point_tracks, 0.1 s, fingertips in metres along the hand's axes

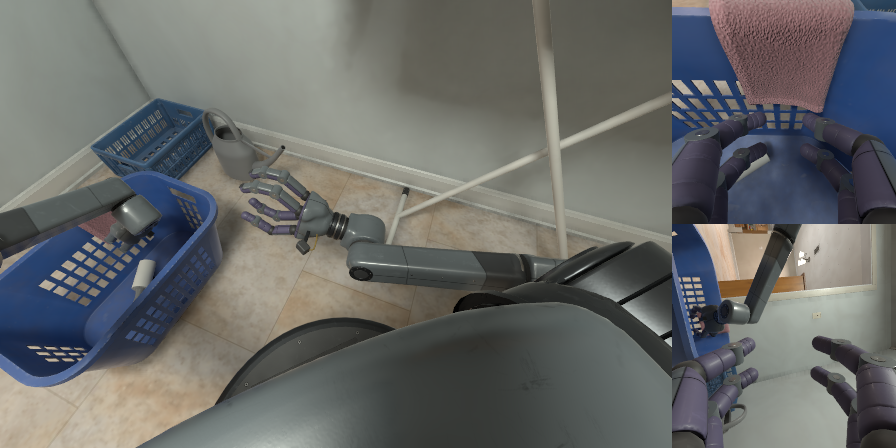R -180 -59 578, -94 -33 -8, 26 -56 -78, 71, tips 22 -45 175, 22 45 176, -22 45 176, -22 -45 176. L -659 24 868, -63 17 76, 42 -75 51, 45, tips 22 32 176, 22 -32 176, -22 -32 176, -22 32 176. Camera 915, 0 -56 -83
0: (304.4, 214.1, 0.588)
1: (251.3, 208.4, 0.614)
2: (252.0, 181.2, 0.543)
3 thumb: (0.022, -0.045, 0.175)
4 index: (0.022, 0.045, 0.176)
5 middle: (-0.022, 0.045, 0.176)
6 ring: (-0.022, -0.045, 0.176)
10: (134.1, 224.3, 0.777)
11: (139.7, 222.9, 0.885)
12: (123.5, 238.1, 0.851)
13 thumb: (0.022, 0.032, 0.176)
14 index: (0.022, -0.032, 0.176)
15 middle: (-0.022, -0.032, 0.176)
16 ring: (-0.022, 0.032, 0.176)

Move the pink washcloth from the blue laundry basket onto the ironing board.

0: (304.3, 214.1, 0.588)
1: (251.2, 208.5, 0.614)
2: (252.0, 181.2, 0.543)
3 thumb: (0.022, -0.045, 0.176)
4 index: (0.022, 0.046, 0.176)
5 middle: (-0.022, 0.046, 0.176)
6 ring: (-0.022, -0.046, 0.176)
10: (131.2, 223.7, 0.789)
11: (137.1, 222.2, 0.897)
12: (121.1, 237.2, 0.864)
